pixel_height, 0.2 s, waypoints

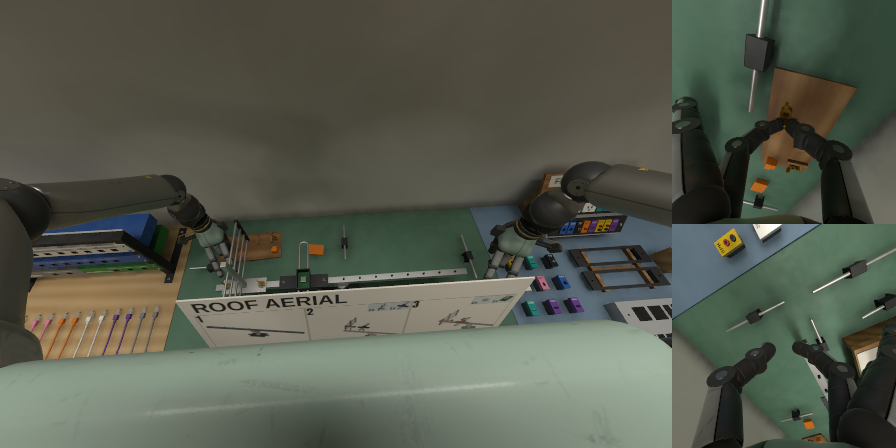R 450 661 296, 0 100 0, -32 0 -95, 18, tips 0 -19 145, 23 102 129, 0 17 147, -23 101 131. L -373 784 376, 16 99 -6, -26 10 96, 0, tips 0 10 144, 23 -95 135, 0 -6 146, -23 -96 135. Base. Camera 845, 0 85 52, 100 0 0

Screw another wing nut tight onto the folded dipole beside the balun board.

R492255184500500500501t500500500i500500500m500500500r500503497 L222242109500513499500t500491496i500506504m500516492r500506504 B500500500
